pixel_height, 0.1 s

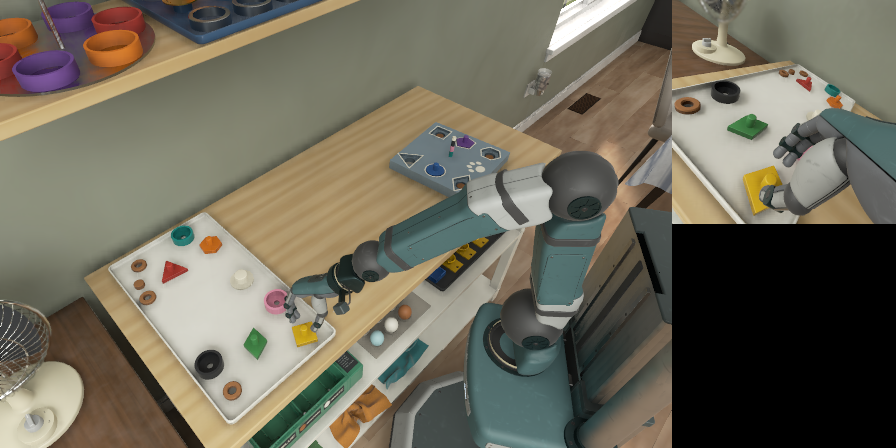R -80 836 517, -16 95 -26, -85 0 52, 34, tips 15 22 124, 24 71 125, 6 72 125. Base. Camera 898, -1 72 69, 100 2 0

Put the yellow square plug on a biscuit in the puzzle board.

R303321060500500500499t500503500i500498500m500498500 B500500500
